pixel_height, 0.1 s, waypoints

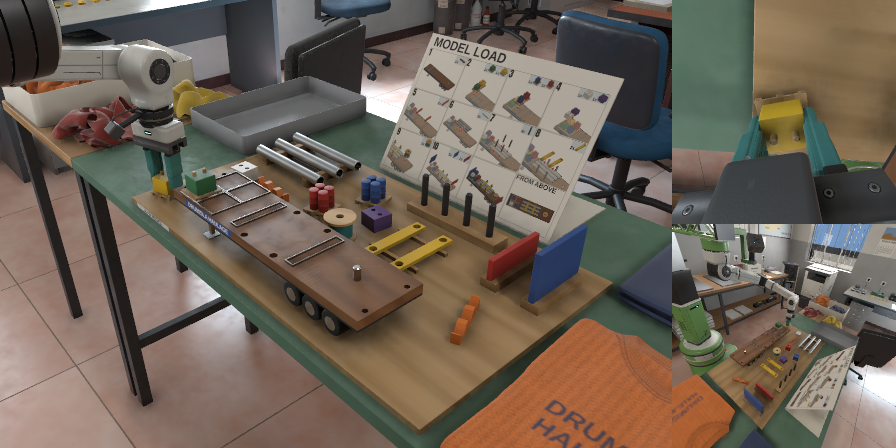R -346 564 1126, 0 100 -1, 84 -1 -54, 39. Base. Camera 606, -1 51 86, 100 2 0

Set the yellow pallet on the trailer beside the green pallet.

R166177045501501500490 B500500500
